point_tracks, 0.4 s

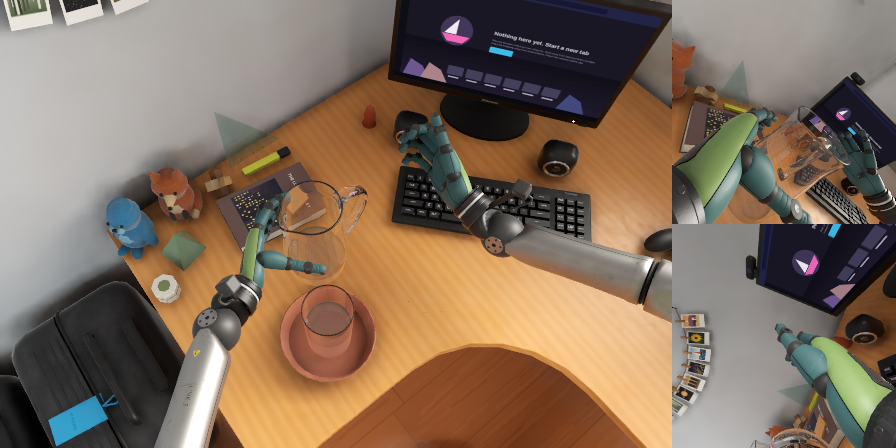R 110 -123 928, -95 -25 -19, 11 -83 55, 0, tips 64 96 80, 23 80 105, 5 84 111, -13 78 106, -31 68 91. L -51 12 936, 89 -30 34, 43 80 -41, 96, tips 15 29 113, 21 -122 113, 4 -123 115, -12 -123 111, -29 -119 90. Camera 981, -1 -46 -89
0: (464.4, 169.0, 0.950)
1: (399.9, 154.4, 0.922)
2: (400.4, 145.4, 0.933)
3: (0.064, 0.096, 0.080)
4: (0.023, 0.080, 0.105)
5: (0.005, 0.084, 0.111)
6: (-0.013, 0.078, 0.106)
7: (-0.031, 0.068, 0.091)
10: (237.9, 252.5, 0.895)
11: (319.1, 258.2, 0.912)
12: (291.2, 203.2, 0.960)
13: (0.015, 0.029, 0.113)
14: (0.021, -0.122, 0.113)
15: (0.004, -0.123, 0.115)
16: (-0.012, -0.123, 0.111)
17: (-0.029, -0.119, 0.090)

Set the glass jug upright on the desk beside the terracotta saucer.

3: (0.064, 0.096, 0.079)
4: (0.023, 0.081, 0.105)
6: (-0.013, 0.078, 0.105)
10: (245.5, 250.3, 0.900)
11: (326.1, 256.0, 0.917)
12: (298.0, 201.4, 0.965)
14: (0.021, -0.122, 0.114)
16: (-0.013, -0.124, 0.111)
17: (-0.029, -0.120, 0.090)
